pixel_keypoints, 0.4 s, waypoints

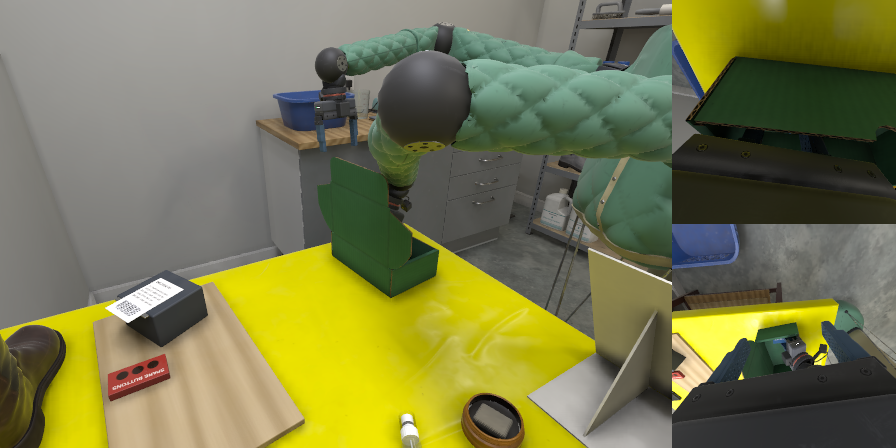R 8 -226 1049, 10 94 33, 80 -27 53, 100. L 92 62 1000, -35 91 23, 45 38 -81, 39. Base. Camera 1267, -1 -90 -44

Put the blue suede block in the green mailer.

R498314500485385502518375501 L549472500540541496526524505 B500500500
